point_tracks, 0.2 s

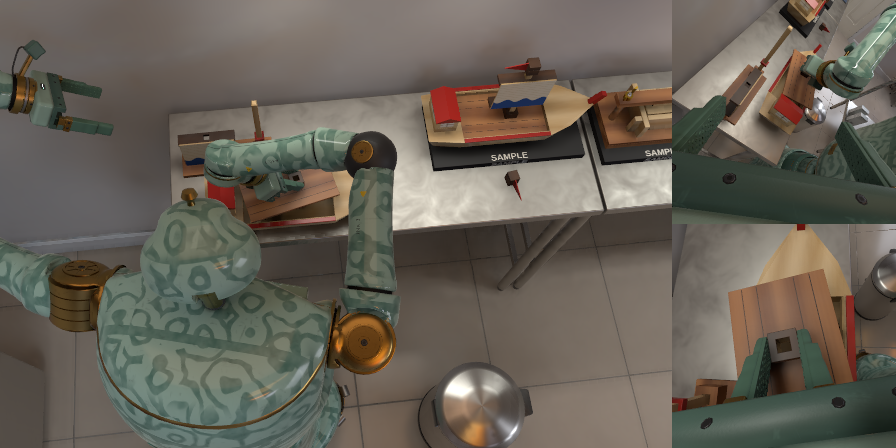R -88 -97 1501, 58 8 81, 33 88 -33, 27. L -437 -211 1305, 80 10 59, 39 67 -63, 110. Base. Camera 2342, 2 -36 -93
0: (255.6, 169.2, 1.404)
1: (289.9, 167.9, 1.509)
2: (296.9, 187.1, 1.493)
10: (30.2, 95.4, 1.234)
11: (105.0, 129.5, 1.264)
12: (92.9, 89.6, 1.346)
base: (0.000, 0.000, 0.000)

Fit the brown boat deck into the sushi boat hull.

0: (253.2, 169.0, 1.417)
1: (291.6, 178.2, 1.514)
2: (293.0, 186.6, 1.507)
10: (30.4, 95.5, 1.234)
11: (105.1, 129.6, 1.264)
12: (93.0, 89.6, 1.346)
